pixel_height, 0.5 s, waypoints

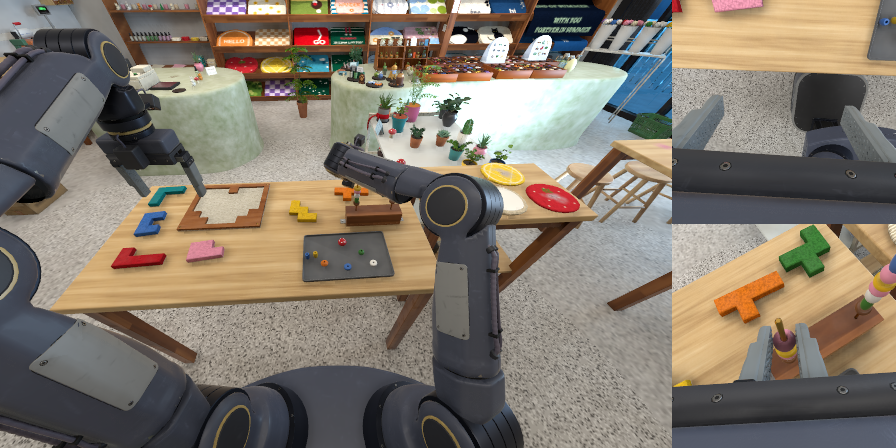R 76 456 646, 29 71 64, 91 0 -41, 21. L -345 293 377, 0 100 0, 100 0 1, 110. Camera 670, 0 73 69, 100 0 0

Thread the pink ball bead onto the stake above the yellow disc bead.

R357182197500500500511 L171189377500500500500
